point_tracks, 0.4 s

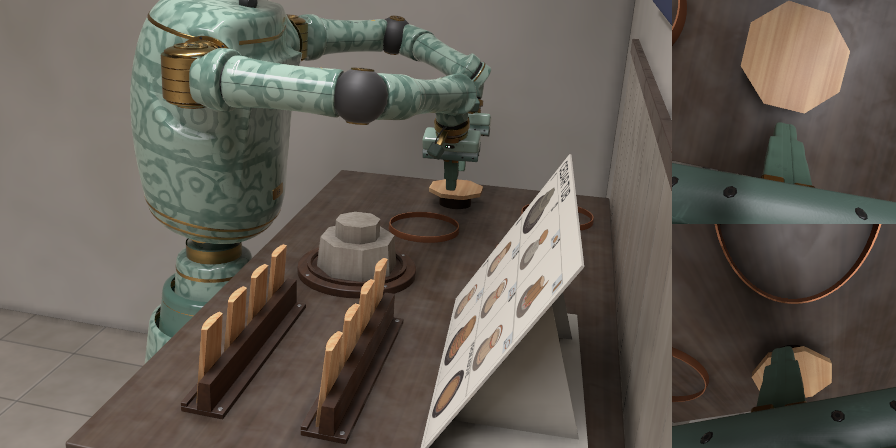R 241 -85 1650, 8 78 62, -96 -10 25, 0. L 284 -133 1802, -10 99 6, -96 -11 24, 0. Base. Camera 586, 2 -93 -36
0: (450.8, 133.5, 1.576)
1: (455.0, 182.8, 1.647)
2: (445.5, 182.0, 1.652)
10: (465.5, 112.2, 1.795)
11: (455.2, 164.5, 1.804)
12: (464.0, 165.3, 1.799)
base: (0.000, 0.000, 0.000)

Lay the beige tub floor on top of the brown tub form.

0: (450.0, 151.1, 1.597)
1: (454.1, 199.2, 1.668)
2: (444.5, 198.2, 1.673)
10: (466.3, 127.0, 1.797)
11: (455.5, 179.0, 1.807)
12: (464.3, 180.0, 1.802)
